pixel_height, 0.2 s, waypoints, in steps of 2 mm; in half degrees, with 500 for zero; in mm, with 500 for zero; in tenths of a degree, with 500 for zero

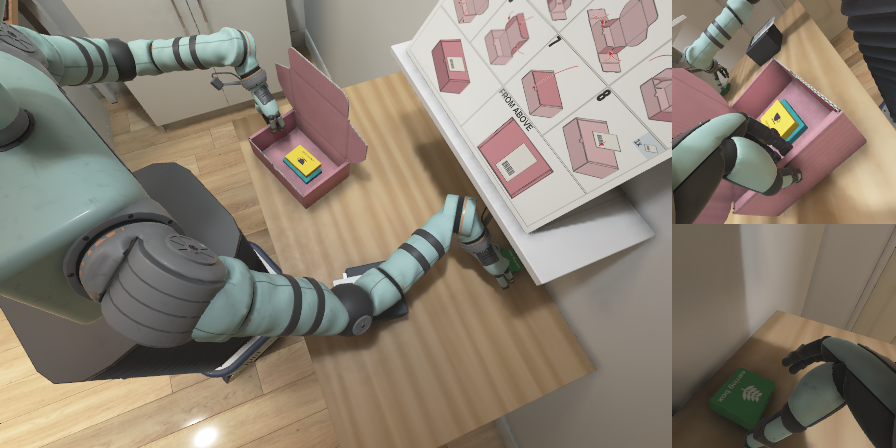R 379 722 205, 53 83 17, 31 0 -95, 76, tips 13 -5 105, 17 84 105, 3 84 105. L -166 707 577, 0 100 0, -69 0 72, 4, tips 12 -31 104, 20 -47 105, 2 -48 104. Base. Camera 1506, 1 92 39, 100 -1 0

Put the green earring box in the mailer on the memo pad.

R503260390501506496499i500500500m500500500 L272126399500500500496t503473486i496519490m502509496 B500500500
